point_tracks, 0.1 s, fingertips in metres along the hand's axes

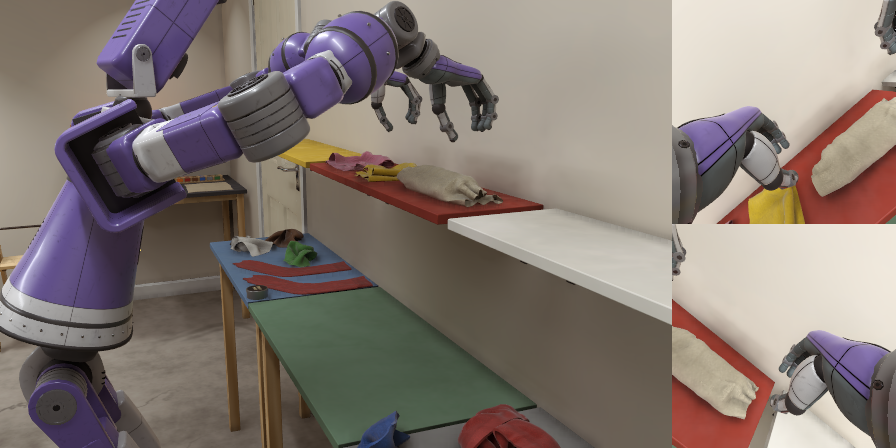R 220 -163 1117, 29 91 29, 86 -38 35, 36, tips 15 21 124, 21 72 125, 4 73 125, -13 73 122. L 134 -214 1361, 28 91 30, -94 32 -9, 36, tips 15 -21 124, 21 -72 126, 4 -72 126, -13 -73 121. Base. Camera 605, -2 -98 -22
0: (447.4, 58.1, 1.081)
1: (450.9, 133.0, 1.107)
2: (476.9, 122.1, 1.127)
3 thumb: (0.015, 0.021, 0.124)
4 index: (0.021, 0.072, 0.125)
5 middle: (0.004, 0.073, 0.125)
6 ring: (-0.013, 0.073, 0.122)
10: (384.4, 63.3, 1.325)
11: (386.9, 124.4, 1.358)
12: (412.1, 116.0, 1.363)
13 thumb: (0.015, -0.021, 0.124)
14 index: (0.021, -0.072, 0.126)
15 middle: (0.004, -0.072, 0.126)
16 ring: (-0.013, -0.073, 0.121)
base: (0.000, 0.000, 0.000)

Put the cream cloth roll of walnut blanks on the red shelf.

0: (443.5, 57.4, 1.079)
1: (441.8, 134.4, 1.101)
2: (477.2, 120.1, 1.127)
3 thumb: (0.015, 0.009, 0.124)
4 index: (0.021, 0.084, 0.125)
5 middle: (0.004, 0.085, 0.125)
6 ring: (-0.013, 0.085, 0.122)
10: (379.6, 62.9, 1.330)
11: (377.9, 125.0, 1.362)
12: (410.8, 114.4, 1.369)
13 thumb: (0.015, -0.010, 0.124)
14 index: (0.021, -0.083, 0.126)
15 middle: (0.004, -0.083, 0.126)
16 ring: (-0.013, -0.084, 0.121)
